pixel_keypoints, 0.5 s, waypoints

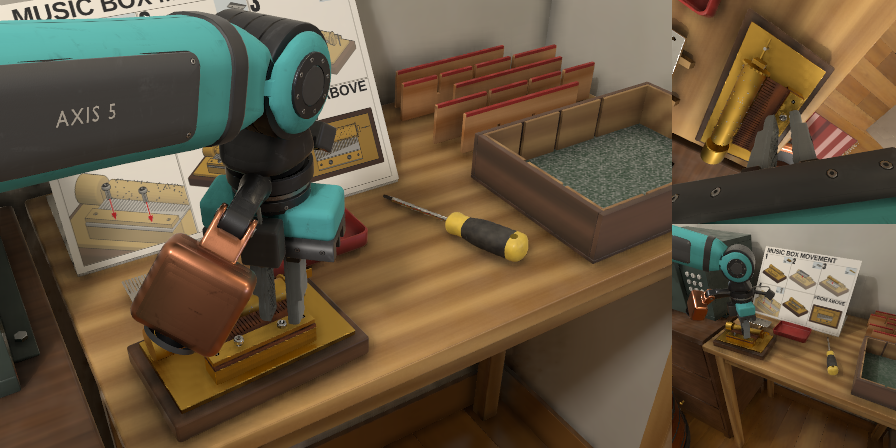R -49 74 683, 3 82 57, 98 10 -19, 15. Camera 524, -2 -83 -56

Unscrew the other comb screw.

R437467508427628509463638506
